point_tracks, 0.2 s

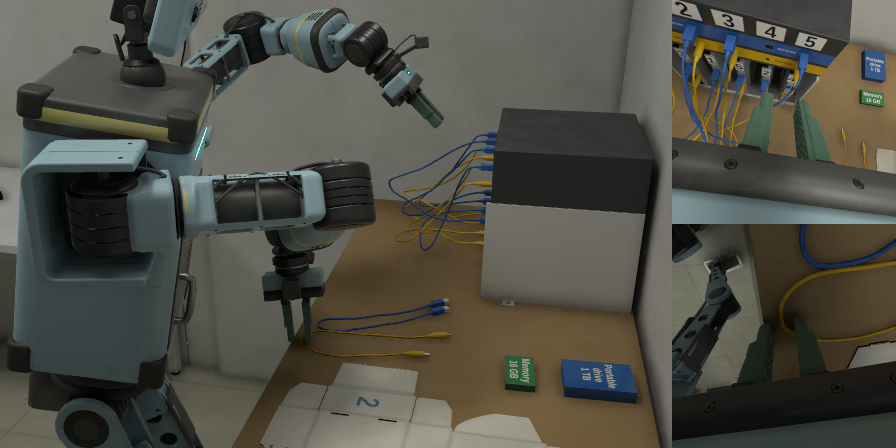R -69 208 1478, 11 98 14, 99 -9 -9, 22. L 204 -213 1590, 70 71 11, -24 38 -89, 22. Base. Camera 1632, -2 -92 -39
0: (291.5, 271.0, 1.462)
1: (287.8, 333.8, 1.480)
2: (309.6, 332.0, 1.476)
10: (394.5, 75.2, 1.576)
11: (433.9, 120.9, 1.571)
12: (436.5, 115.5, 1.609)
base: (0.000, 0.000, 0.000)

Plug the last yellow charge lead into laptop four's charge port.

0: (291.6, 261.1, 1.453)
1: (287.9, 324.4, 1.471)
2: (309.8, 322.6, 1.467)
10: (394.1, 84.6, 1.569)
11: (433.9, 130.3, 1.564)
12: (436.2, 124.7, 1.602)
